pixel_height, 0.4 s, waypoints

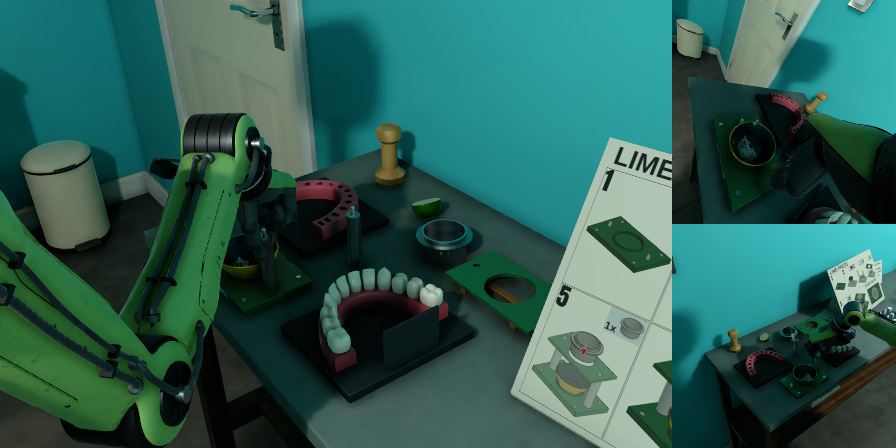R -128 502 806, 1 100 1, 30 -1 95, 12, tips 17 27 124, 16 64 125, 7 44 70, -10 41 61. Base. Camera 589, -4 51 86, 100 7 0

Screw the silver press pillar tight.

R266242087500500500491t485507500i514494500m500500500r500500500 B500500500
